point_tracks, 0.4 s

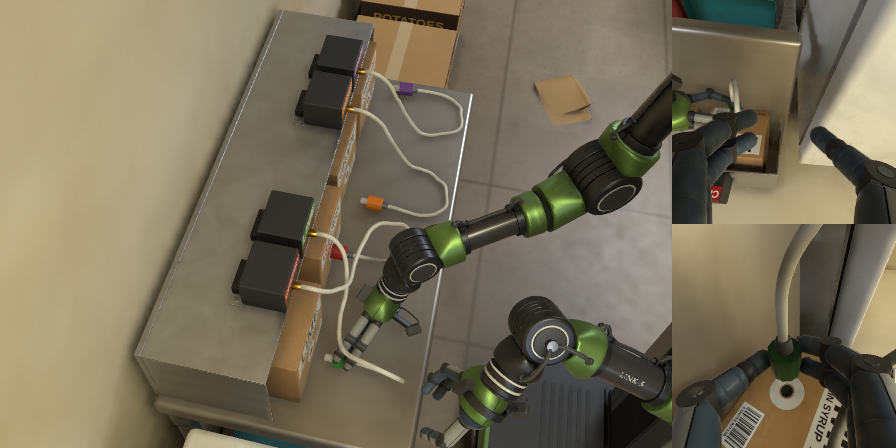R 17 243 1298, -56 83 2, -11 -5 -99, 23, tips 0 -19 144, 12 20 146, -12 20 146. L 146 285 1088, -50 39 77, -22 81 -55, 48, tips 0 33 145, 12 -32 147, -12 -32 147. Base. Camera 2000, 0 -56 -83
0: (381.8, 302.3, 1.295)
1: (345.7, 355.2, 1.319)
2: (343.4, 358.4, 1.276)
3: (0.000, -0.019, 0.144)
4: (0.012, 0.020, 0.146)
5: (-0.012, 0.020, 0.146)
10: (483.2, 394.5, 0.996)
11: (427.6, 432.0, 1.070)
12: (434.0, 389.4, 1.107)
13: (0.000, 0.033, 0.145)
14: (0.012, -0.032, 0.147)
15: (-0.012, -0.032, 0.147)
base: (0.000, 0.000, 0.000)

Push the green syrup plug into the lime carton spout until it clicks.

0: (376.4, 300.4, 1.298)
1: (339.9, 353.6, 1.315)
2: (338.2, 355.7, 1.287)
3: (0.000, 0.010, 0.129)
4: (0.012, -0.002, 0.137)
5: (-0.012, -0.003, 0.137)
10: (483.4, 394.3, 0.996)
11: (427.8, 431.9, 1.070)
12: (434.1, 389.4, 1.107)
14: (0.012, -0.033, 0.147)
15: (-0.012, -0.032, 0.146)
